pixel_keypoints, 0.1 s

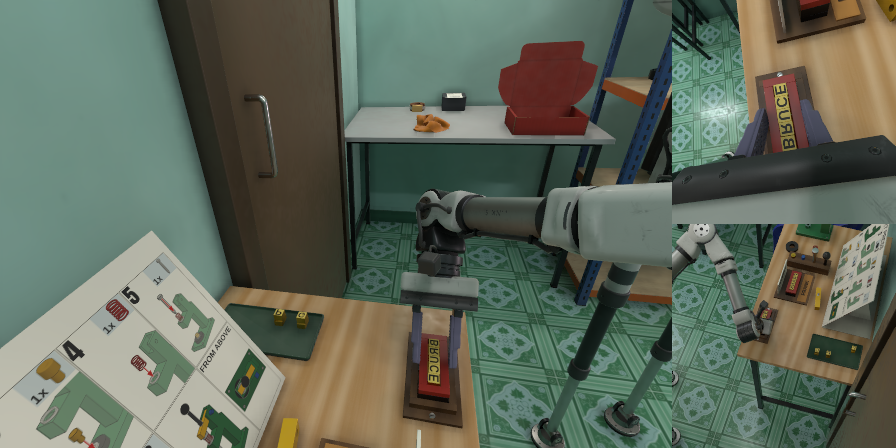R 148 199 535, -10 98 -17, -98 -6 21, 41. Base. Camera 491, -6 -86 -50

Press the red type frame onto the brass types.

R600588508614711514578703511 B500500500
